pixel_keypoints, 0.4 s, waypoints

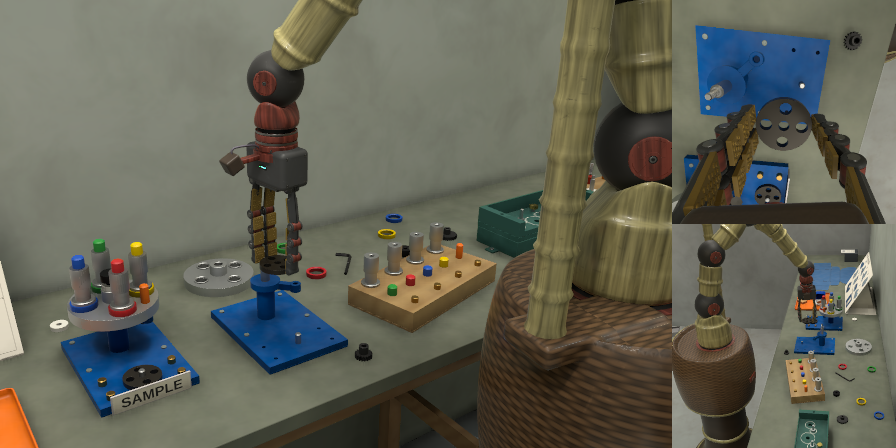R -92 49 1083, -2 93 37, 68 28 -68, 57. Base. Camera 618, 1 -93 -37

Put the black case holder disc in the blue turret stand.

R460510514448602510474624516
